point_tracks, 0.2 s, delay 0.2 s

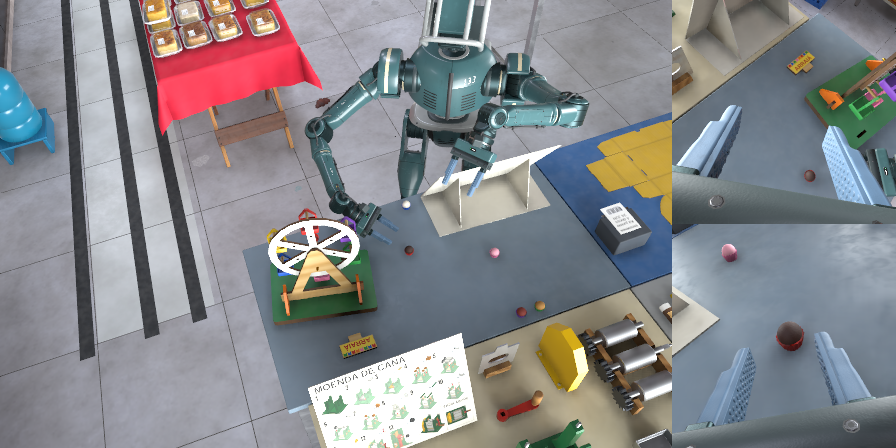R 189 37 1926, 85 53 2, -44 74 -51, 50. L 338 -105 1566, -40 89 22, -78 -45 43, 68. Base. Camera 1631, -9 -60 -79
0: (360.6, 215.3, 1.924)
1: (394.4, 226.3, 1.944)
2: (386.4, 241.6, 1.909)
10: (476.6, 145.2, 1.539)
11: (443.4, 178.5, 1.585)
12: (471.1, 191.9, 1.547)
base: (0.000, 0.000, 0.000)

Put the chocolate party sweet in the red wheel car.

0: (366.8, 223.3, 1.924)
1: (400.2, 233.4, 1.948)
2: (394.1, 247.6, 1.915)
10: (476.6, 145.3, 1.539)
11: (443.4, 178.6, 1.584)
12: (471.1, 192.0, 1.547)
